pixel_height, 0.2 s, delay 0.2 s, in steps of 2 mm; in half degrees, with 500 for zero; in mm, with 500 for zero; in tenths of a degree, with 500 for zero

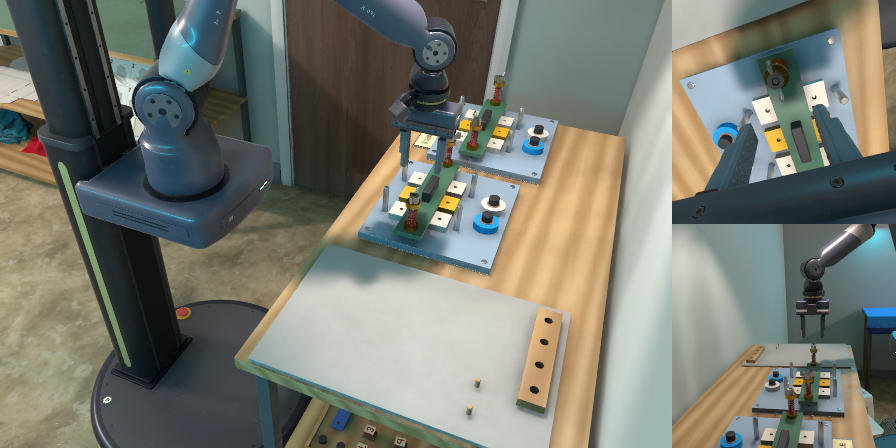R 160 577 917, 1 100 0, -91 1 42, 54. Base. Camera 1531, 0 62 79, 100 -1 0

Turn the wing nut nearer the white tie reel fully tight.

R427150479500411500500 B500500500
